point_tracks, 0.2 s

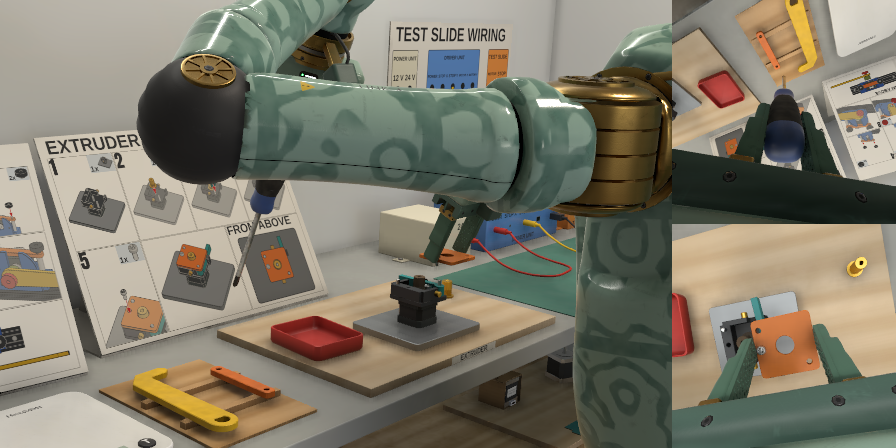R 157 34 1354, -32 82 47, 68 -14 72, 57. L -62 -67 1012, -31 83 45, -94 -22 -24, 29. Base. Camera 450, 4 -97 -22
0: (480.5, 175.0, 1.298)
1: (430.0, 251.9, 1.327)
2: (462.8, 243.1, 1.382)
10: (310.0, 53.9, 0.957)
11: (252.9, 153.0, 1.006)
12: (297.6, 164.2, 1.018)
base: (0.000, 0.000, 0.000)

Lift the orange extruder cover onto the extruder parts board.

0: (501.4, 185.4, 1.325)
1: (454.1, 260.1, 1.358)
2: (481.3, 252.1, 1.406)
10: (310.7, 53.4, 0.957)
11: (266.6, 155.8, 1.009)
12: (284.9, 160.4, 1.014)
